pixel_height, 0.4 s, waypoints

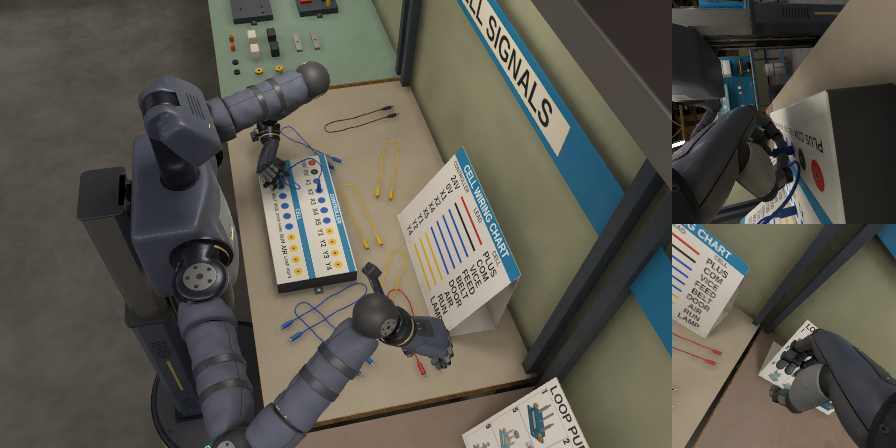R 169 1029 497, 0 100 0, 98 0 19, 24, tips 15 28 125, 21 66 125, 4 66 125, -12 67 122, -28 69 109. L -149 1326 1173, 60 62 -51, 59 8 80, 0, tips 15 -36 106, 19 -56 108, 7 -45 63, -10 -43 56, -22 -42 50. Base. Camera 1385, 1 79 61, 100 -1 0

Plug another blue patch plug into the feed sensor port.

R419348357500500500499t500500500i500500500m500500500r500500500l500500500 L282186053503500494500t505479487i505521484m500500500r500500500l500500500 B500500500
